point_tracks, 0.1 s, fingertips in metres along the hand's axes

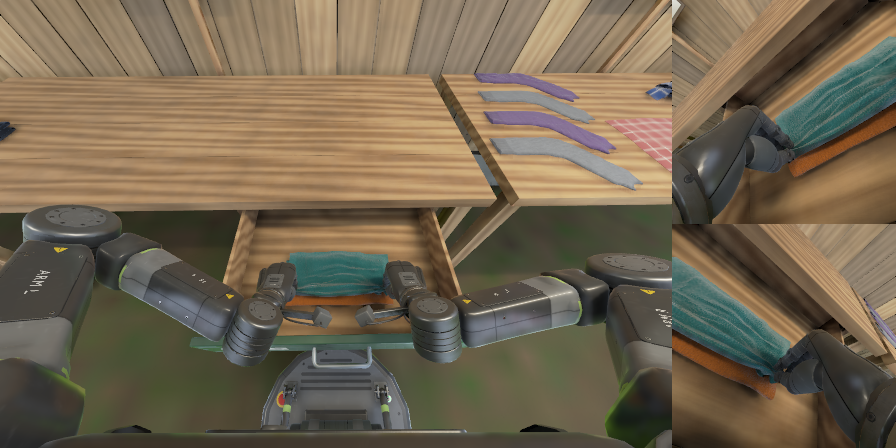R 132 155 557, 0 48 88, -1 -88 48, 0, tips 16 40 125, 22 52 126, 2 48 125, -13 47 122, -28 49 109. L -110 158 556, 0 47 88, 1 88 -47, 0, tips 15 -35 125, 21 -51 126, 2 -50 127, -12 -47 122, -28 -49 109. Base. Head 0 47. Camera 1263, 0 -56 -83
0: (400.4, 271.8, 0.451)
1: (388.5, 289.7, 0.552)
2: (387.5, 281.5, 0.562)
3 thumb: (0.016, 0.040, 0.125)
4 index: (0.022, 0.052, 0.126)
5 middle: (0.002, 0.048, 0.125)
6 ring: (-0.013, 0.047, 0.122)
7 little: (-0.028, 0.049, 0.109)
10: (280.5, 273.6, 0.450)
11: (290.5, 291.0, 0.551)
12: (291.2, 282.8, 0.560)
13 thumb: (0.015, -0.035, 0.125)
14 index: (0.021, -0.051, 0.126)
15 middle: (0.002, -0.050, 0.127)
16 ring: (-0.012, -0.047, 0.122)
17 little: (-0.028, -0.049, 0.109)
base: (0.000, 0.000, 0.000)
head: (-0.001, 0.822)

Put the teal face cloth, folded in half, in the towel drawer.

0: (400.4, 271.4, 0.452)
1: (388.5, 289.3, 0.553)
2: (387.5, 281.2, 0.562)
3 thumb: (0.020, 0.081, 0.101)
4 index: (0.018, 0.026, 0.113)
5 middle: (0.005, 0.039, 0.120)
6 ring: (-0.013, 0.048, 0.122)
10: (280.5, 273.2, 0.451)
11: (290.5, 290.6, 0.552)
12: (291.2, 282.5, 0.561)
13 thumb: (0.021, -0.079, 0.102)
14 index: (0.018, -0.026, 0.114)
15 middle: (0.005, -0.037, 0.119)
16 ring: (-0.012, -0.048, 0.122)
17 little: (-0.027, -0.049, 0.109)
base: (-0.003, 0.000, 0.000)
head: (0.001, 0.821)
